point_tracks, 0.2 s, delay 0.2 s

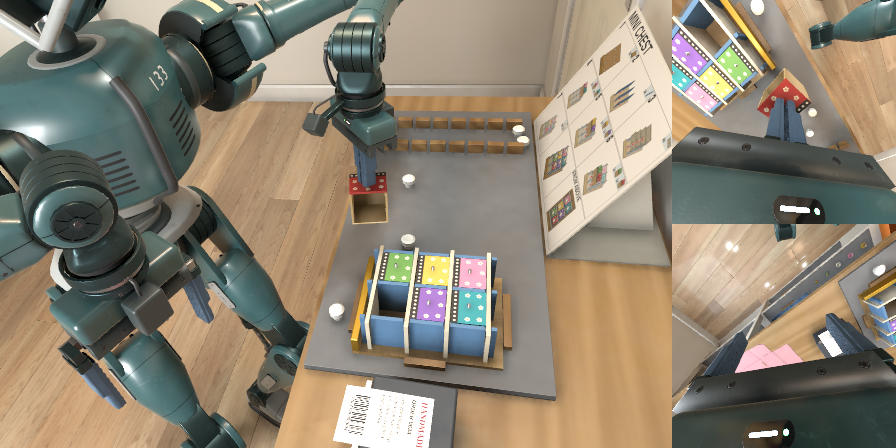R -183 132 551, 11 73 68, 60 -60 54, 110. L 48 -74 826, 10 74 66, -47 -55 69, 3. Base. Camera 706, -11 -73 -68
0: (113.5, 273.5, 0.470)
1: (107.7, 398.1, 0.516)
2: (205.0, 307.2, 0.586)
10: (360.5, 106.9, 0.746)
11: (361.7, 171.6, 0.833)
12: (369.3, 178.9, 0.818)
base: (0.000, 0.000, 0.000)

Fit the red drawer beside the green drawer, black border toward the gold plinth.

10: (366.5, 140.1, 0.686)
11: (367.0, 212.1, 0.764)
12: (380.6, 213.2, 0.758)
